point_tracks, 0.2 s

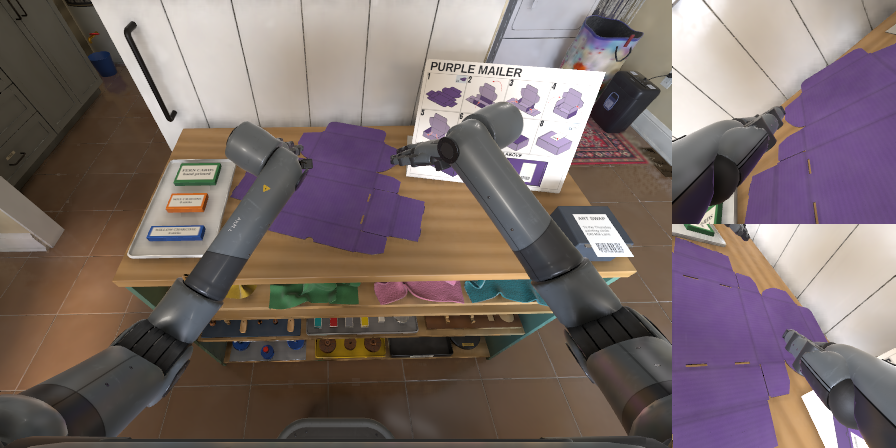R 198 -93 704, 3 65 76, -47 -66 59, 27, tips 58 103 74, 33 140 100, 6 153 101, -22 144 97. L -126 -109 729, -1 54 84, 2 84 -54, 28, tips 58 -103 74, 33 -142 98, 6 -153 101, -22 -144 97. Base. Head 0 53. Camera 1464, 0 -61 -80
0: (431.6, 137.7, 0.613)
1: (427.3, 188.6, 0.691)
2: (414.5, 176.8, 0.718)
3: (0.058, 0.103, 0.074)
4: (0.033, 0.140, 0.100)
5: (0.006, 0.153, 0.101)
6: (-0.022, 0.144, 0.097)
10: (274.0, 138.6, 0.628)
11: (281.3, 185.2, 0.716)
12: (282.7, 170.0, 0.742)
13: (0.058, -0.103, 0.074)
14: (0.033, -0.142, 0.098)
15: (0.006, -0.153, 0.101)
16: (-0.022, -0.144, 0.097)
base: (0.000, 0.000, 0.000)
head: (0.000, 0.919)

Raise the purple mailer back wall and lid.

0: (426.7, 138.8, 0.657)
1: (424.3, 186.2, 0.735)
2: (410.6, 175.8, 0.761)
4: (0.034, 0.143, 0.097)
10: (281.2, 136.5, 0.672)
11: (287.5, 179.8, 0.763)
12: (288.4, 165.2, 0.787)
14: (0.033, -0.144, 0.095)
